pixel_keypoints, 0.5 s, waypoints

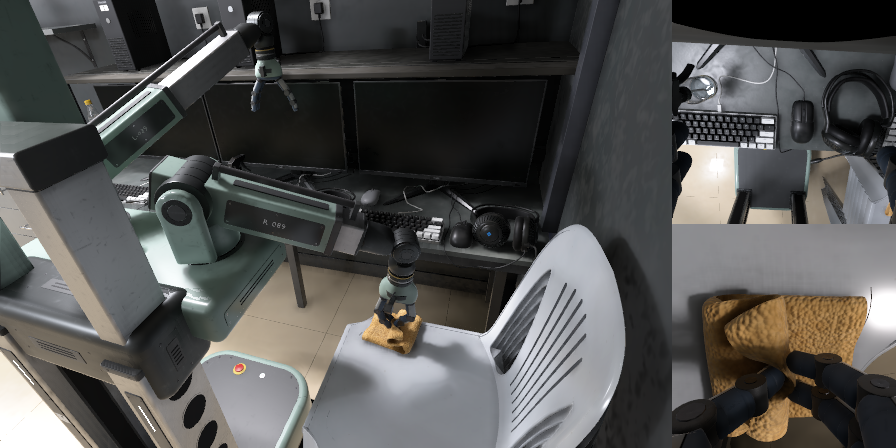R 147 247 951, -1 82 57, -92 -23 32, 0, tips 0 -8 146, 12 10 145, -12 8 147. L -203 -391 1246, 9 84 54, 94 11 -34, 126, tips 0 75 145, 12 -74 147, -12 -74 147. Camera 1433, -9 -84 -54

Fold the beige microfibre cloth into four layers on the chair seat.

R558585495555638497551635494t500516492i500491497m500486494 L432266500
